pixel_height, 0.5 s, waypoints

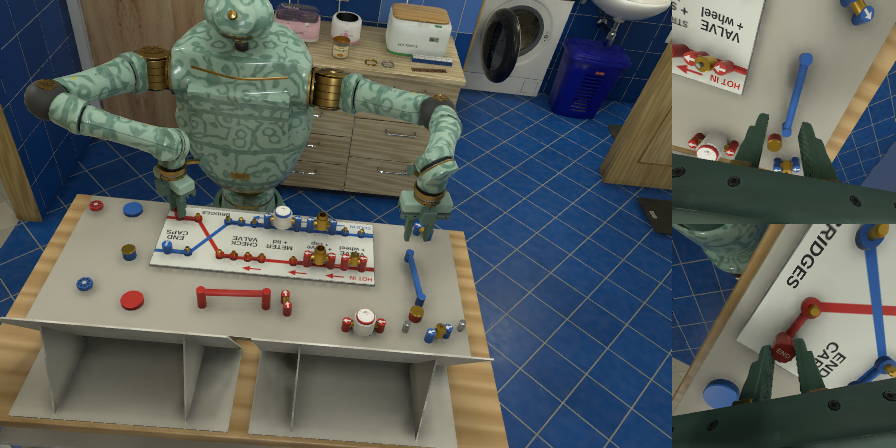R -312 990 1063, 0 100 0, 74 0 -67, 24. L 286 872 912, 1 100 1, 100 -1 8, 34. Base. Camera 1045, 7 68 73, 99 -11 0

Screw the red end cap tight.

R177209054501627500488 L416234173 B500500500
